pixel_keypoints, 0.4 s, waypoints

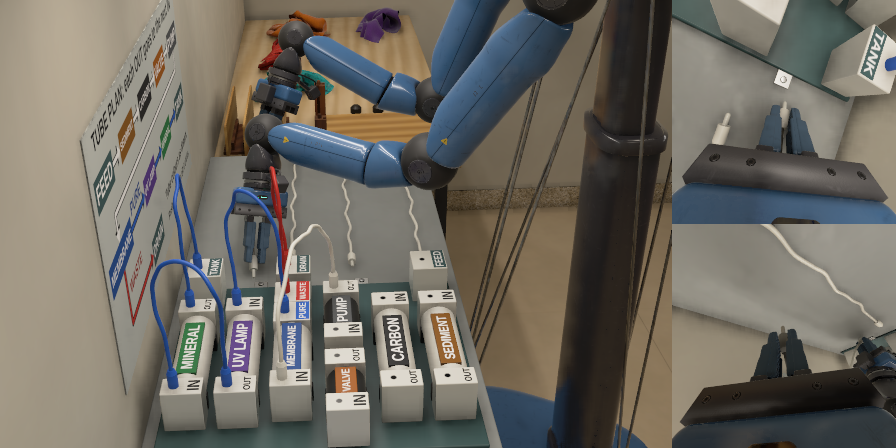R -155 -177 1865, -32 94 10, 73 31 -61, 13. L -148 59 1604, -9 100 -1, -96 -9 -27, 13. Base. Camera 848, -3 -88 -48

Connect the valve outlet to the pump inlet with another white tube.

R455314421434398427441403430 L462409446448507468458508468 B500500500
